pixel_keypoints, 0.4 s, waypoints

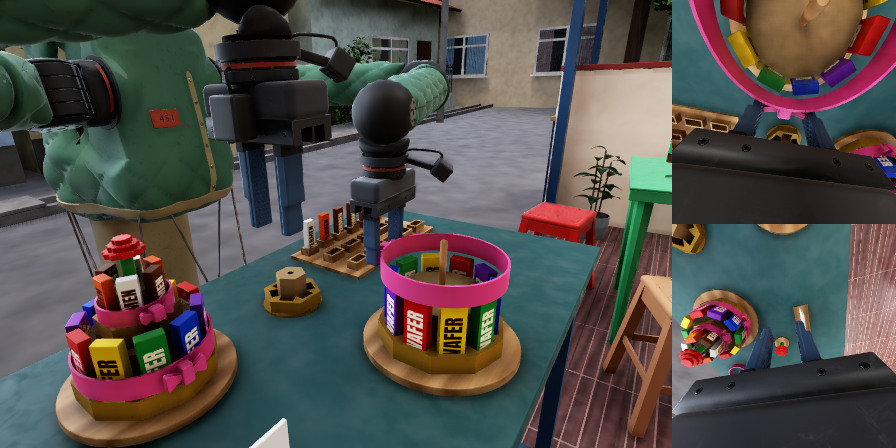R -57 -7 390, 5 94 34, 78 18 -60, 32. L 75 41 643, 4 94 34, -62 30 -73, 53. Base. Camera 391, -4 -94 -34

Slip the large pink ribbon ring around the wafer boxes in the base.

R425289500 L546435506536557512557536500 B500500500
